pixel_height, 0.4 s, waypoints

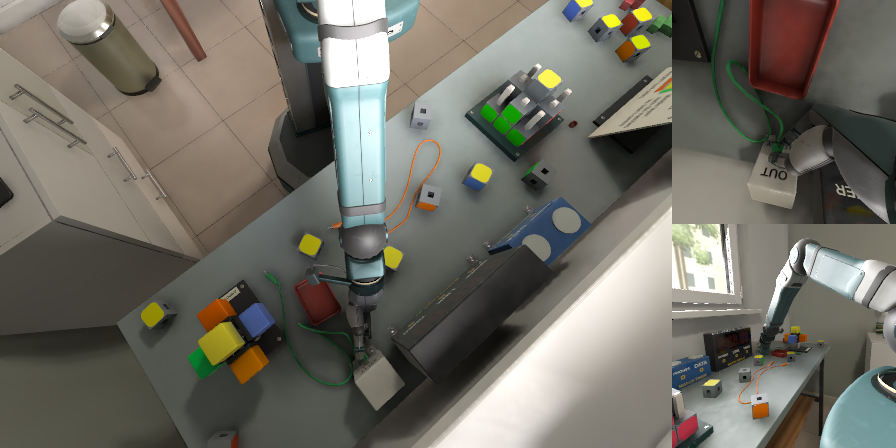R 35 601 -87, 2 10 -99, 11 99 10, 0, tips 18 37 124, 16 57 125, 7 45 63. Camera 639, -2 97 26, 100 2 0

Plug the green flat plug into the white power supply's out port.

R362354039500500500500t500517493i503482492m500500500
